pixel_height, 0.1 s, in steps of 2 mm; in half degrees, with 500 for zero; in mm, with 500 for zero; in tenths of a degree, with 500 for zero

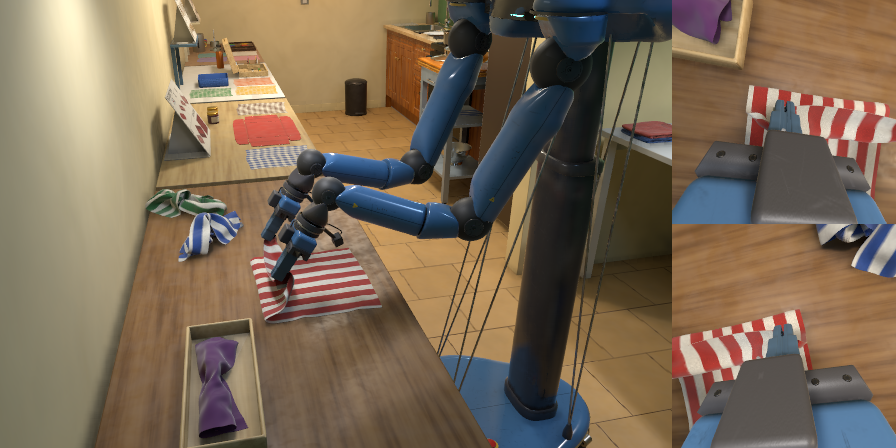R -193 647 1332, -54 83 -11, -20 0 98, 2. L -146 648 1128, -54 83 -11, -20 0 98, 2. Base. Camera 1540, -1 42 91, 100 2 0

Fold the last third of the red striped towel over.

R273227455499500507501 L284265455499500507498 B500500500
